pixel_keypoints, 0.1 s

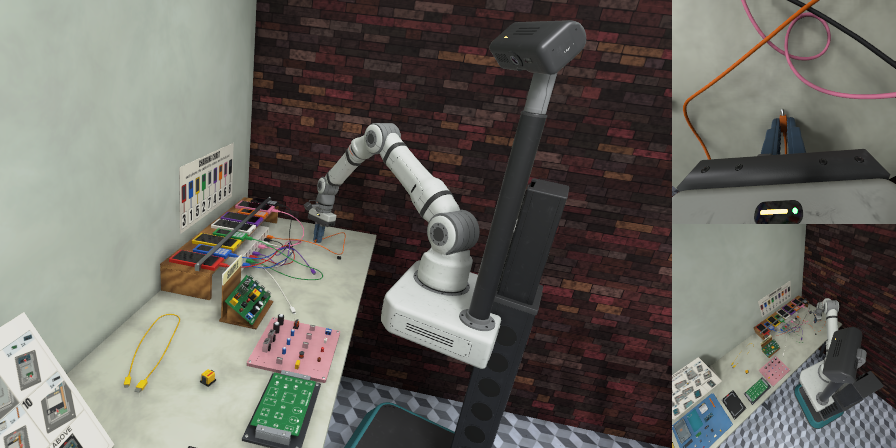R -75 61 1817, -19 94 28, -74 -33 59, 9. Base. Camera 1549, 12 -92 -37

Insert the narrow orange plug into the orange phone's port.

R486474497482517500479515496
